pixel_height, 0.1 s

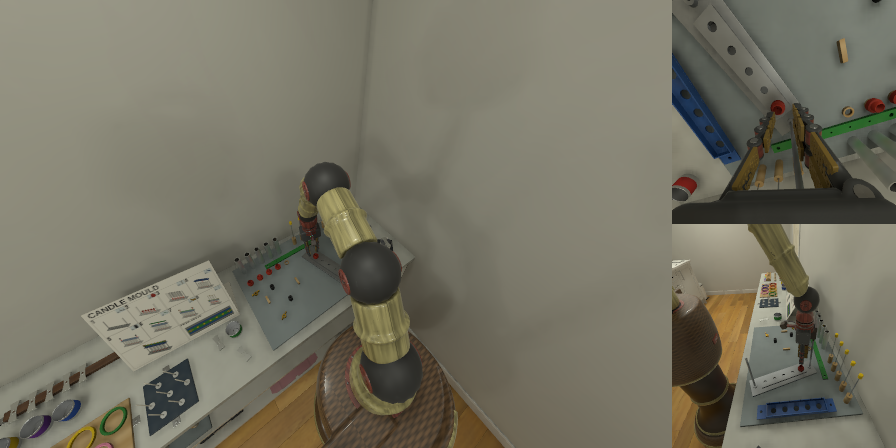R -117 954 643, 0 100 0, -95 0 -33, 29. Base. Camera 1054, 0 76 65, 100 0 0

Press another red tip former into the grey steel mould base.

R303250110500493500500 B500500500
